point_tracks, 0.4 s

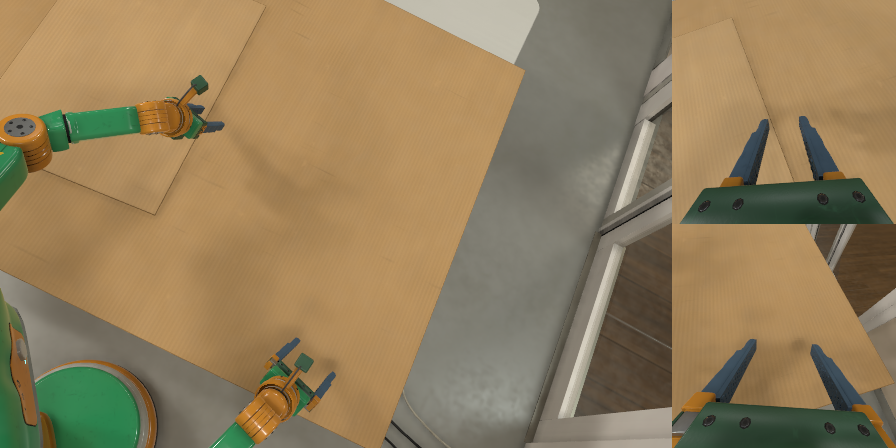R -45 255 1121, 32 -18 93, 73 67 -12, 80. L -265 -221 1255, 23 -17 96, 77 63 -7, 44. Camera 2048, 18 -35 -92
0: (285.5, 387.9, 1.009)
1: (291.5, 341.2, 1.127)
2: (330.5, 378.9, 1.115)
10: (180.8, 116.9, 1.140)
11: (219.6, 126.3, 1.253)
12: (196.4, 107.4, 1.258)

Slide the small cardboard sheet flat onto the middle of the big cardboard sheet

0: (265.7, 398.1, 0.935)
1: (274.3, 346.8, 1.052)
2: (315.9, 387.0, 1.041)
10: (164.8, 114.5, 1.063)
11: (214.6, 130.6, 1.174)
12: (176.1, 99.0, 1.181)
